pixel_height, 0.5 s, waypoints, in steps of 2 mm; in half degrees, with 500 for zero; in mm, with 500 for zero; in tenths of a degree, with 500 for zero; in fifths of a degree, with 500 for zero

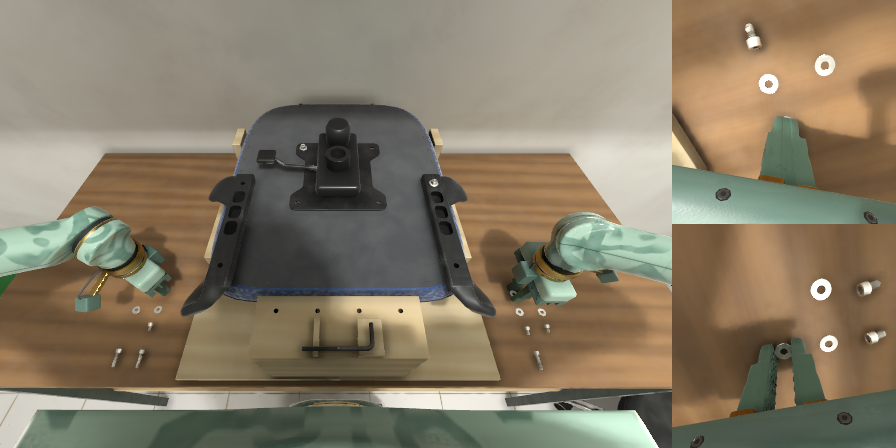R 389 574 231, 1 100 0, -1 0 -100, 15. L -378 573 237, 0 100 -1, -86 0 51, 0. Base. Head 0 54. Camera 1387, 0 81 58, 100 0 0

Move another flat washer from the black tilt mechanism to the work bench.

R516291407500500500515 L159286412500500500523 B500500500
